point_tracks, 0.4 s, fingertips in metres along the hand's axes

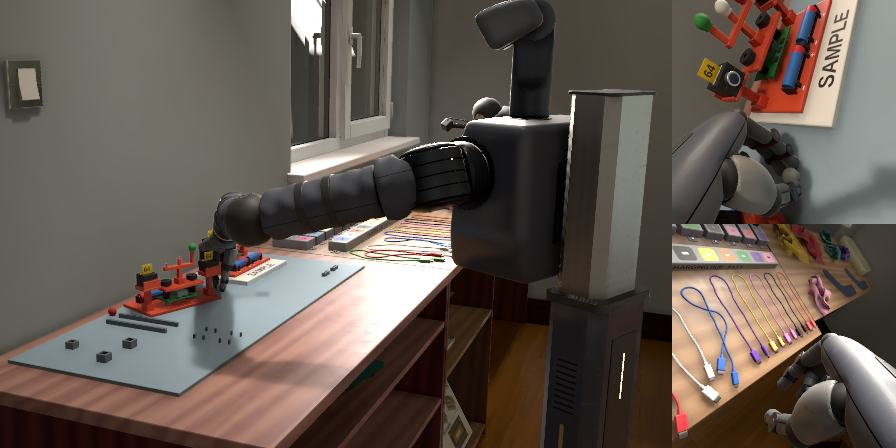R 373 -116 2199, 7 97 23, -9 -22 97, 13, tips 15 27 124, 15 66 126, 7 44 74, -10 40 66, -22 39 60. L -263 136 1859, -11 98 17, 36 20 -91, 11, tips 15 -33 125, 24 -59 126, 6 -59 126, -10 -40 66, -22 -40 59. Base. Camera 551, 2 -98 -21
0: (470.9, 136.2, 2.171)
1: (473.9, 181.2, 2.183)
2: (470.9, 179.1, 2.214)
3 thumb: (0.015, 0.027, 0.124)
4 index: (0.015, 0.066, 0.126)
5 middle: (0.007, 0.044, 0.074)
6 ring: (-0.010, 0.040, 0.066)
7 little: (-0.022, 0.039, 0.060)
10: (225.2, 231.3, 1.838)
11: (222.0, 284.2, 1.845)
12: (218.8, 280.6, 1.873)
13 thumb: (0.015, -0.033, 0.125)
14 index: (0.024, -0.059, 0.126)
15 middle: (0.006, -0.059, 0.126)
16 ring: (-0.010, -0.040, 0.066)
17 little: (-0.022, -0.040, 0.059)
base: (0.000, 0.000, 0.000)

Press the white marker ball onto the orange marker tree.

0: (470.9, 136.2, 2.171)
1: (473.8, 181.1, 2.183)
2: (470.8, 179.1, 2.214)
5 middle: (0.006, 0.044, 0.074)
7 little: (-0.021, 0.039, 0.060)
10: (225.1, 231.6, 1.838)
11: (221.4, 283.8, 1.850)
12: (219.4, 281.5, 1.868)
13 thumb: (0.016, -0.046, 0.120)
14 index: (0.023, -0.053, 0.124)
15 middle: (0.006, -0.055, 0.123)
16 ring: (-0.010, -0.040, 0.063)
17 little: (-0.020, -0.040, 0.056)
